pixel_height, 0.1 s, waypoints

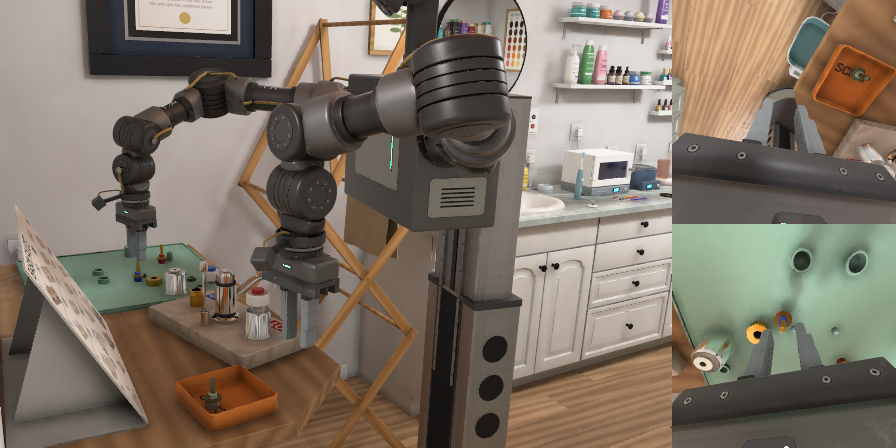R -460 474 1532, 0 100 -1, -71 0 70, 28. L -40 385 885, 0 100 0, -71 0 71, 28. Base. Camera 550, 1 24 97, 100 -3 0

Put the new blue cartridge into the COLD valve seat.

R136261057500501500500 L297333164500501500500 B500500500
